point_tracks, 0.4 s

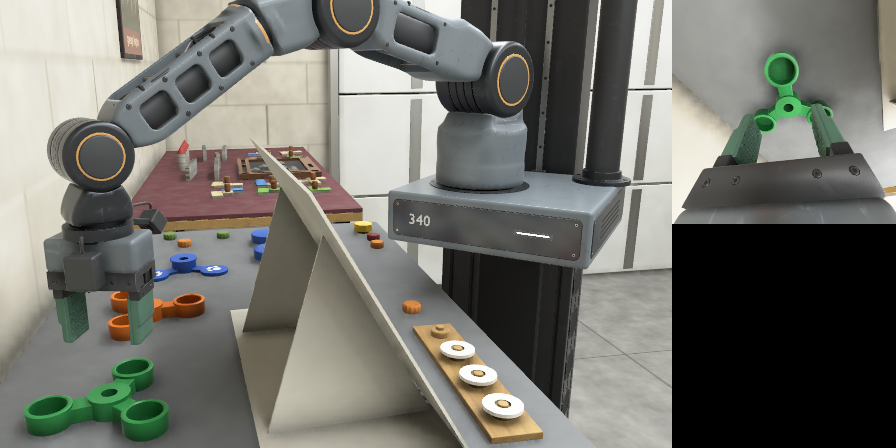R -247 111 663, 1 97 24, 100 2 -9, 63. Base. Camera 360, -1 -97 -25
0: (96.4, 217.9, 0.634)
1: (70.8, 324.5, 0.667)
2: (144.5, 326.8, 0.659)
base: (0.000, 0.000, 0.000)

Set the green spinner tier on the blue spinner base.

0: (97.9, 236.7, 0.639)
1: (72.6, 340.9, 0.673)
2: (145.7, 343.7, 0.665)
